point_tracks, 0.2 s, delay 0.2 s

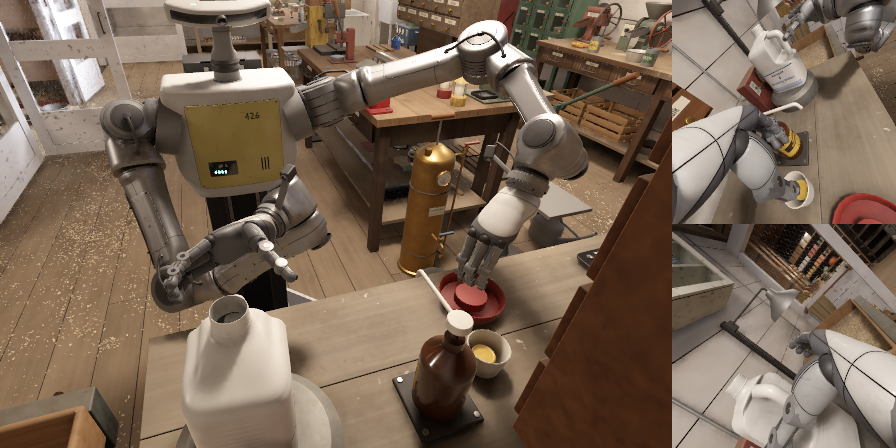R -140 80 521, 25 60 -76, -97 13 -21, 104, tips 7 -27 126, 25 131 122, 6 131 123, -11 132 119. L 252 74 674, -1 82 58, 70 -41 59, 59, tips 12 -13 134, 25 -89 136, 7 -88 135, -11 -89 131. Camera 1516, 1 -81 -58
0: (229.9, 227.9, 0.612)
1: (278.3, 274.2, 0.535)
2: (185.9, 289.0, 0.508)
3: (0.007, -0.027, 0.126)
4: (0.025, 0.131, 0.122)
5: (0.006, 0.131, 0.123)
6: (-0.011, 0.132, 0.119)
10: (493.9, 208.1, 0.604)
11: (487.1, 254.7, 0.697)
12: (465.7, 275.7, 0.650)
13: (0.012, -0.013, 0.134)
14: (0.025, -0.089, 0.136)
15: (0.007, -0.088, 0.135)
16: (-0.011, -0.089, 0.131)

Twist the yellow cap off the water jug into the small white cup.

0: (228.6, 215.2, 0.628)
1: (275.0, 258.6, 0.550)
2: (185.2, 271.8, 0.524)
3: (0.006, -0.030, 0.124)
10: (493.9, 208.5, 0.604)
11: (487.2, 255.0, 0.697)
12: (465.7, 276.1, 0.650)
13: (0.013, -0.013, 0.134)
15: (0.007, -0.089, 0.135)
